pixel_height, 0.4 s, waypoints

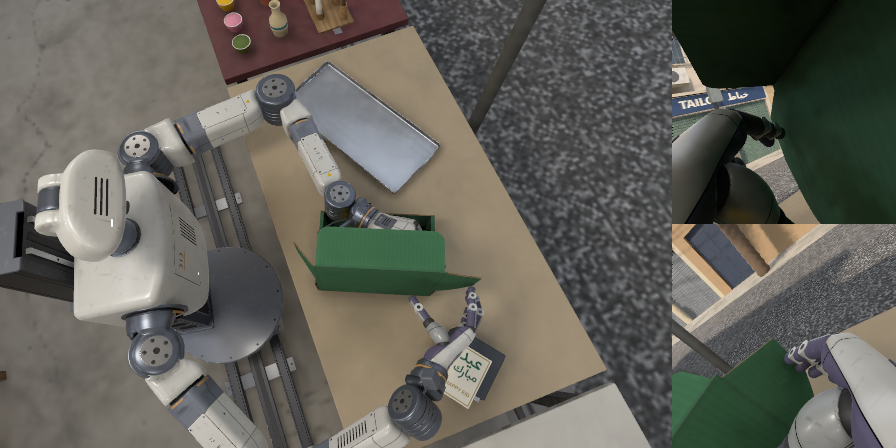R 176 821 122, -15 29 95, 99 6 14, 96, tips 15 -13 123, 21 106 124, 4 106 125, -13 107 121, -28 103 103. L 136 866 194, 55 57 -61, -62 77 16, 96, tips 15 12 123, 23 -106 124, 6 -106 125, -10 -40 66, -22 -39 60. Base. Camera 1029, -4 95 32, 100 4 0

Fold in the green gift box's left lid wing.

R442279208498497502500t500499500i500500500m500500500l499501499 L416267163500500500500t500500500i500499500m500501500r500500499l500500500 B500500500
